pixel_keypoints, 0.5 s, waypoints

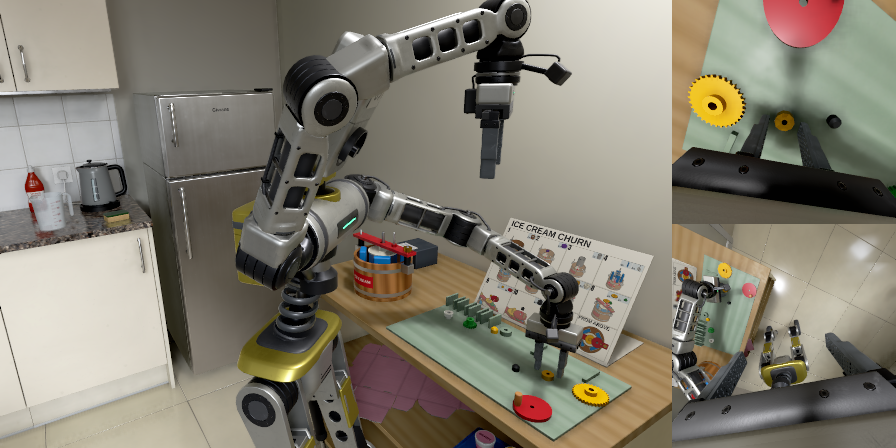R 244 -96 738, 2 95 30, -38 29 -88, 110. L 506 342 1115, 3 95 30, -75 -18 64, 40. Base. Camera 712, -2 -95 -30

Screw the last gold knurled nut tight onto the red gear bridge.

R659290500 L715655505 B500500500
